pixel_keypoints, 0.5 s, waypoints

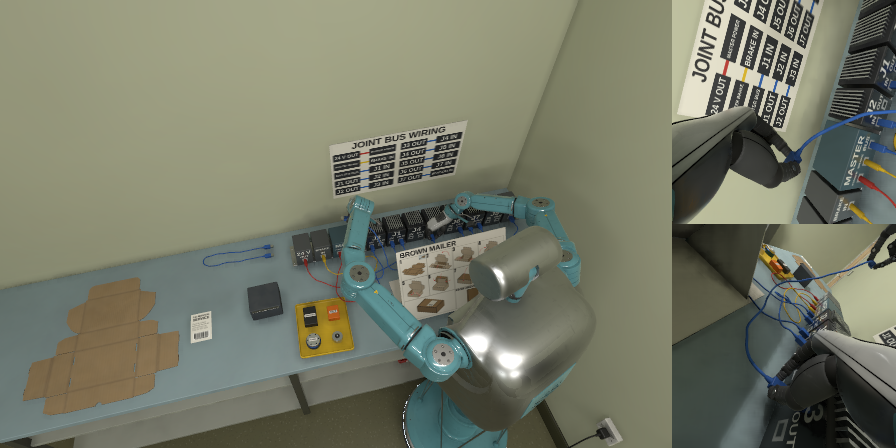R 414 56 1789, 1 62 79, -98 18 -13, 3, tips 16 34 124, 16 59 125, 7 45 63. L 49 -25 1598, -33 54 77, -16 78 -61, 3, tips 17 -34 124, 17 -59 125, 6 -45 62. Base. Camera 1492, -5 -63 -78

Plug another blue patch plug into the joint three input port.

R600488503597514503595515504t504540478i508460475m500500500 L524461500511490503512487498t502483494i502517493m500500500 B500500500
